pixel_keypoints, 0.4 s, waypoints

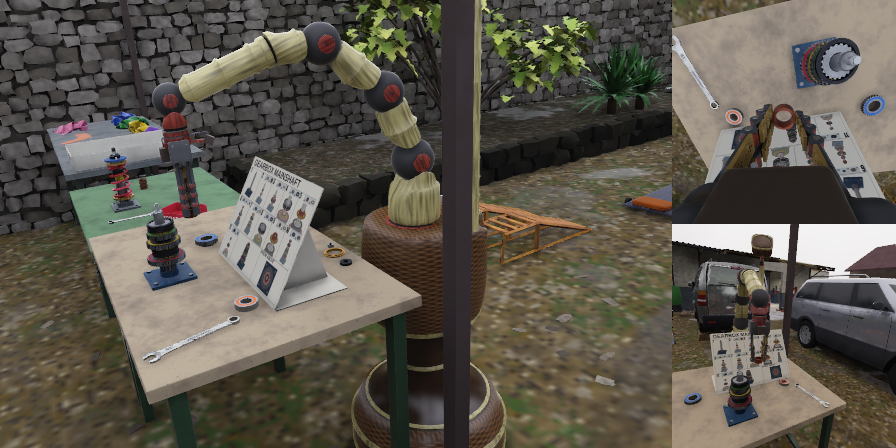R -387 -48 1469, 9 93 34, -36 -29 89, 35. Base. Camera 670, -7 -93 -35

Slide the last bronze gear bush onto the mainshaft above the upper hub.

R309381533319447543318443521 B500500500
